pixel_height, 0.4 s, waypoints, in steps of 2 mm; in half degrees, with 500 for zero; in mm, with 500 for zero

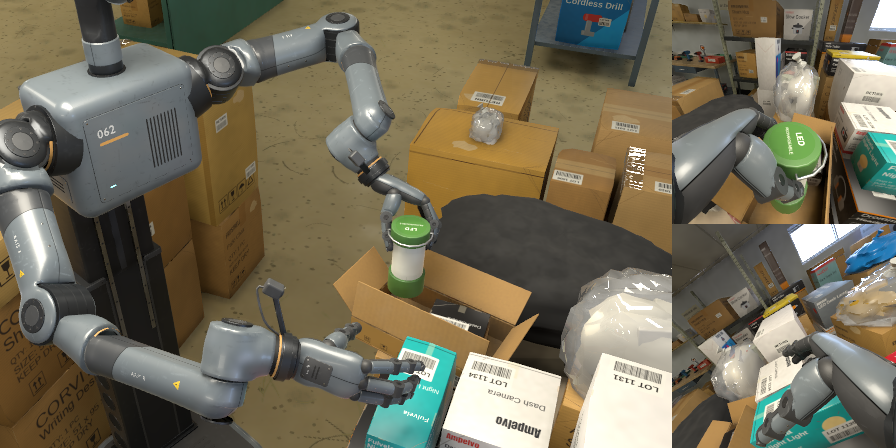R 73 738 688, 68 38 63, 68 0 -73, 96, tips 17 -13 122, 29 106 123, 6 107 124, -18 107 121. L 144 789 1006, 5 79 -62, -100 1 -7, 52, tips 17 -9 124, 26 -78 124, 6 -77 125, -15 -70 121. Camera 2030, 0 60 80, 100 -1 0

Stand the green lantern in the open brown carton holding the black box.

R382350646t500501500i500499500m500499500r500500500 L407268588500500500486t503473496i499516497m500511498r500500500
